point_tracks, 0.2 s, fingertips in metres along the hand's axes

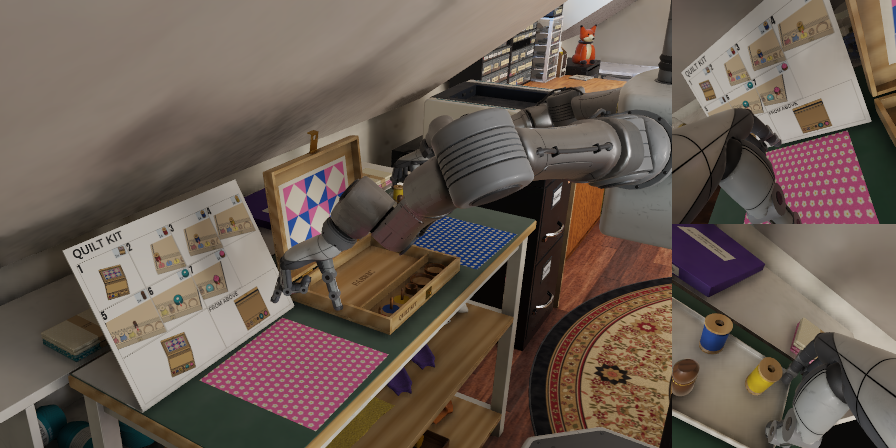R 215 -98 2021, 0 92 39, -79 -24 56, 33, tips 13 17 134, 16 84 136, 7 47 80, -11 43 71. L -56 140 1230, 0 92 40, 99 6 -14, 73, tips 9 10 133, 17 -111 135, 7 -47 81, -11 -43 72. Base. Camera 738, 0 -92 -40
0: (406.8, 153.5, 1.974)
1: (412.5, 193.0, 2.006)
2: (397.8, 189.3, 2.036)
3 thumb: (0.013, 0.017, 0.134)
4 index: (0.016, 0.084, 0.136)
5 middle: (0.007, 0.047, 0.080)
6 ring: (-0.011, 0.043, 0.071)
10: (303.8, 239.8, 1.182)
11: (329.5, 300.2, 1.224)
12: (280.7, 296.1, 1.237)
13 thumb: (0.009, 0.010, 0.133)
14 index: (0.017, -0.111, 0.135)
15 middle: (0.007, -0.047, 0.081)
16 ring: (-0.011, -0.043, 0.072)
base: (0.000, 0.000, 0.000)

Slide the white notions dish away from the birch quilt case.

0: (408.1, 150.1, 1.976)
1: (413.8, 189.6, 2.009)
2: (399.1, 185.9, 2.038)
4 index: (0.016, 0.085, 0.136)
5 middle: (0.007, 0.047, 0.081)
10: (303.7, 239.9, 1.182)
11: (329.4, 300.3, 1.224)
12: (280.6, 296.3, 1.237)
14 index: (0.017, -0.113, 0.135)
15 middle: (0.006, -0.047, 0.081)
